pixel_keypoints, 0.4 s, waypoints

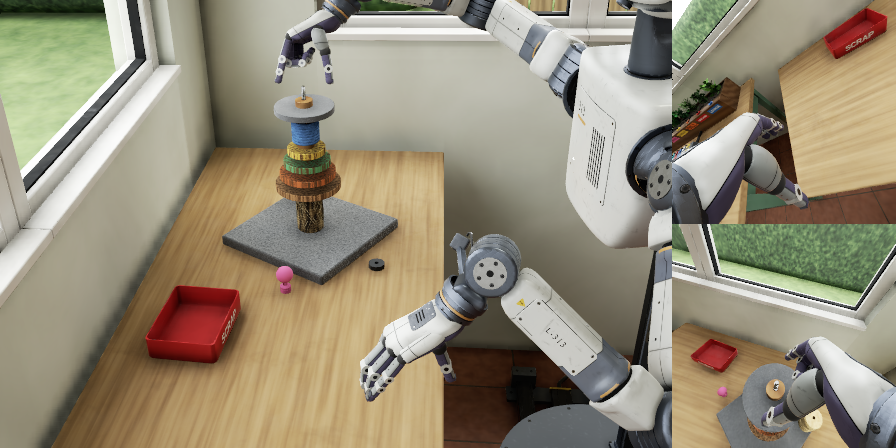R -66 -294 1642, -4 100 6, -99 -5 14, 62, tips 15 -6 124, 15 97 126, 6 44 74, -10 40 66, -22 39 59. L 105 221 1176, 3 86 51, 99 -8 7, 96, tips 15 12 123, 21 -106 124, 4 -106 125, -13 -107 122, -28 -104 102. Base. Camera 958, -3 -86 -51

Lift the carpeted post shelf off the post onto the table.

R470221510480309512455309509t500522500i500480499m500500500r500500500l500500500 L573628500 B500500500
